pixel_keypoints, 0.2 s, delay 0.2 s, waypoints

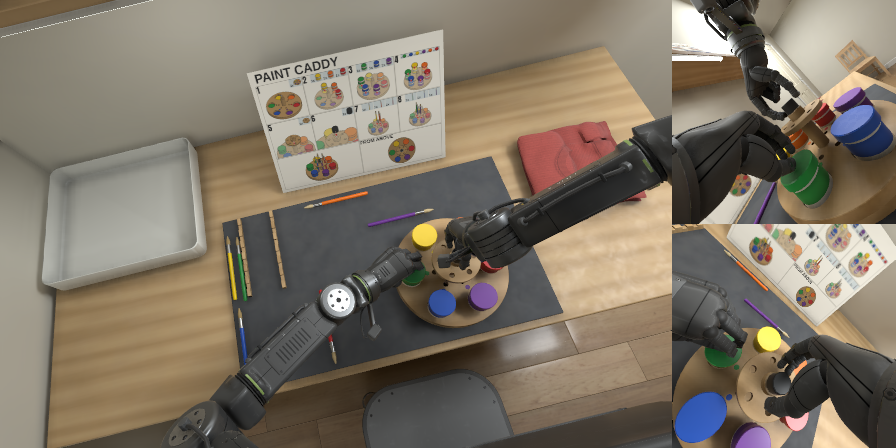R 237 58 783, 14 62 77, -14 -76 63, 40, tips 12 13 104, 20 65 105, 5 65 106, -9 35 51, -19 34 46. L 159 91 830, 55 0 84, -61 68 40, 3, tips 13 -33 103, 20 -48 105, 5 -48 105, -8 -34 55, -18 -33 50. Base. Camera 894, -9 -39 -91

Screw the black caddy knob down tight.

R613501491637548505603538495t500499500i500500500m500500500r500499504l501498504 L551574508568576513583555502t497524504i500500500m500500500r500500500l500500499 B500500500
